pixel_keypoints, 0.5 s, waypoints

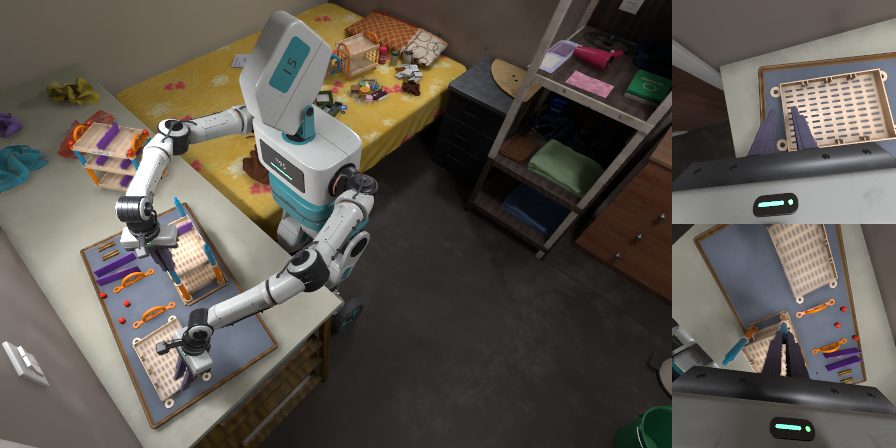R -487 121 1116, -3 61 79, -99 7 -9, 8. L -436 444 1091, -39 76 52, -63 -63 45, 27. Base. Camera 1218, 3 -60 -80

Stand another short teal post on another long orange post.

R318526500340560501324562499 L355695500 B500500500
